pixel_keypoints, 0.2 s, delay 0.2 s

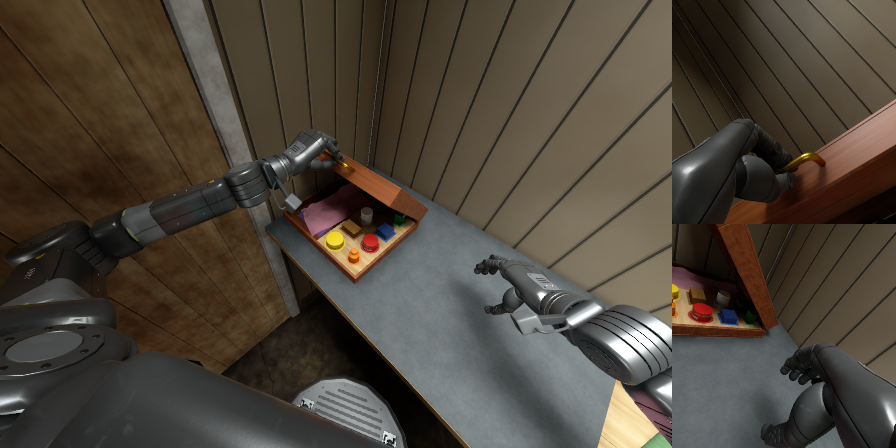R 322 139 510, -12 45 89, 6 -89 46, 66, tips 15 6 124, 21 87 125, 4 87 125, -13 88 122, -27 90 109. L 2 -158 571, 60 -2 80, -44 83 35, 0, tips 15 -39 124, 24 -51 126, 5 -45 123, -10 -43 56, -22 -42 51. Base. Head 18 48. Camera 1430, 0 -66 -75

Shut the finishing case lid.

R695573498652629495643564501t500500500i500500500m500500500r500500500l500500500 L455408518491426514495414513t498481492i498507497m500503498r500501500l500500500 B500500500
